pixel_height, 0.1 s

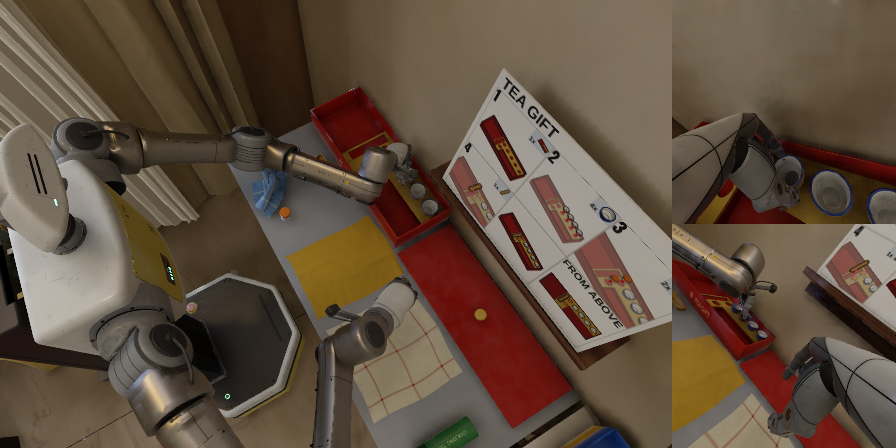R 77 986 227, 11 99 13, 64 -17 75, 35, tips 13 16 134, 16 86 136, 7 47 80, -11 43 71. L 143 1096 630, 25 97 -8, -28 0 -96, 28, tips 13 -18 134, 16 -76 136, 7 -49 68, -11 -47 60. Base. Camera 1169, -6 92 39, 100 6 0

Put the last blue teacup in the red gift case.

R393298183500500500501t501500500i500500500m500501499r500500500 L406172071500500500485t500485498i501515497m500501501r500501500 B500500500
